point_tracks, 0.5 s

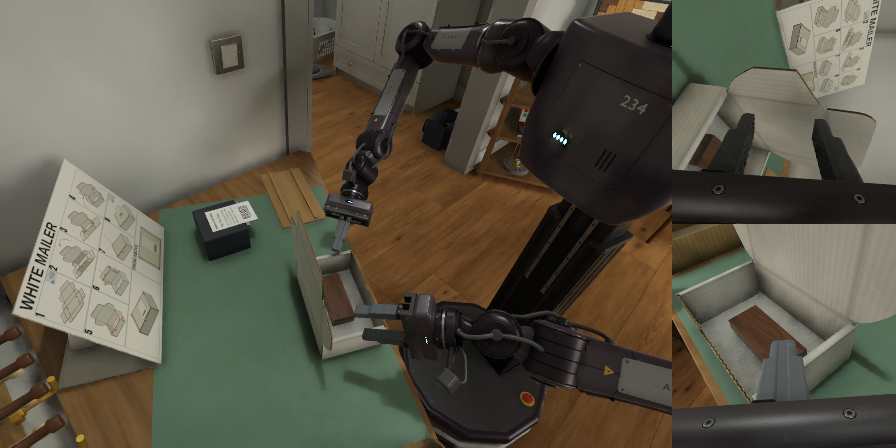R 2 52 881, -30 90 -33, -95 -25 20, 0. L 52 171 649, -91 4 41, -27 -80 -53, 49. Base. Camera 1529, 6 -71 -70
0: (350.6, 200.2, 0.920)
1: (340.0, 246.2, 0.879)
2: (331.8, 244.0, 0.883)
10: (436.1, 327.5, 0.599)
11: (360.3, 308.5, 0.631)
12: (369.6, 335.3, 0.667)
base: (0.000, 0.000, 0.000)

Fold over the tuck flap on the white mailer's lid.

0: (350.6, 200.2, 0.920)
1: (340.0, 246.2, 0.879)
2: (331.9, 244.0, 0.883)
10: (426.7, 332.8, 0.556)
11: (349.1, 307.4, 0.602)
12: (365.8, 324.8, 0.649)
